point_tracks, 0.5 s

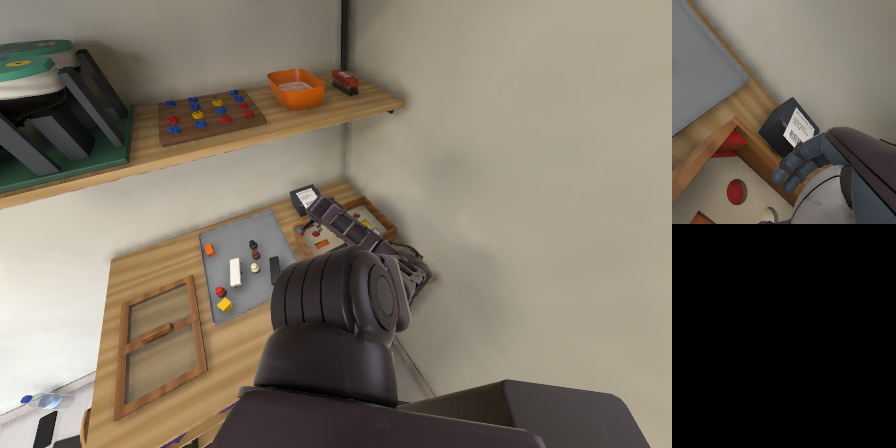R -66 3 790, 14 58 80, -44 -69 57, 32, tips 13 17 105, 20 62 105, 5 62 106, -8 34 56, -18 33 50. Base. Head -83 49. Camera 753, 0 -66 -75
0: (308.3, 201.5, 0.694)
1: (319.1, 229.0, 0.776)
2: (313.4, 218.8, 0.805)
3: (0.013, 0.017, 0.105)
4: (0.020, 0.062, 0.105)
5: (0.005, 0.062, 0.106)
6: (-0.008, 0.034, 0.056)
7: (-0.018, 0.033, 0.050)
base: (0.000, 0.000, 0.000)
head: (-1.448, 0.849)

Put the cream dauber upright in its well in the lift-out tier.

0: (273.9, 216.7, 0.688)
1: (285.3, 244.7, 0.766)
2: (282.2, 233.2, 0.798)
6: (-0.009, 0.034, 0.056)
7: (-0.018, 0.033, 0.049)
